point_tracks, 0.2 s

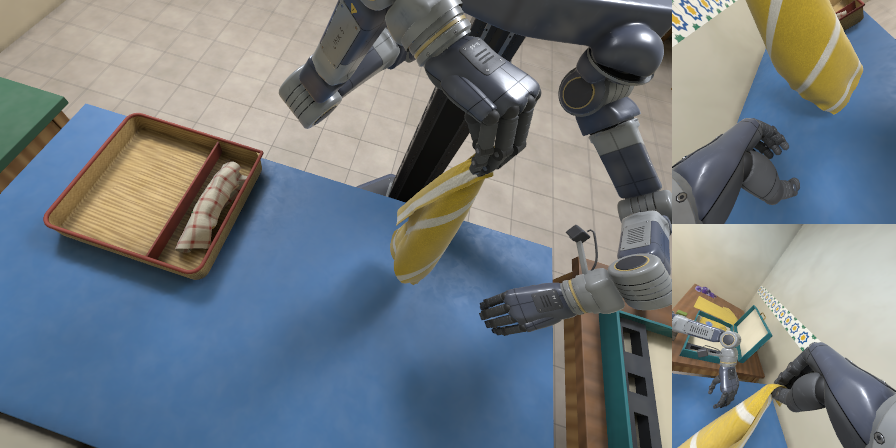R 192 -83 395, 25 71 66, 64 39 -66, 0, tips 16 37 125, 21 51 126, 5 46 125, -13 47 122, -27 49 109. L 342 175 678, -11 42 90, 98 -10 16, 44, tips 15 -17 124, 21 -76 126, 4 -76 125, -12 -77 122, -27 -79 109. Base. Camera 817, 9 -44 -89
0: (501.3, 50.8, 0.316)
1: (484.5, 153.2, 0.401)
2: (500.2, 157.3, 0.388)
3: (0.016, 0.037, 0.125)
4: (0.021, 0.051, 0.126)
5: (0.005, 0.046, 0.125)
6: (-0.013, 0.047, 0.122)
7: (-0.027, 0.049, 0.109)
10: (536.2, 293.6, 0.570)
11: (511.8, 304.5, 0.684)
12: (484.2, 308.9, 0.673)
13: (0.015, -0.017, 0.124)
14: (0.021, -0.076, 0.126)
15: (0.004, -0.076, 0.125)
16: (-0.012, -0.077, 0.122)
17: (-0.027, -0.079, 0.109)
base: (0.000, 0.000, 0.000)

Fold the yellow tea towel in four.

0: (503.2, 53.1, 0.315)
1: (487.1, 153.8, 0.402)
2: (503.4, 157.5, 0.389)
3: (0.017, 0.056, 0.119)
4: (0.020, 0.040, 0.122)
5: (0.004, 0.043, 0.123)
10: (536.8, 294.3, 0.573)
11: (513.2, 306.5, 0.685)
12: (485.1, 309.7, 0.675)
13: (0.015, -0.016, 0.124)
16: (-0.012, -0.076, 0.122)
17: (-0.028, -0.079, 0.109)
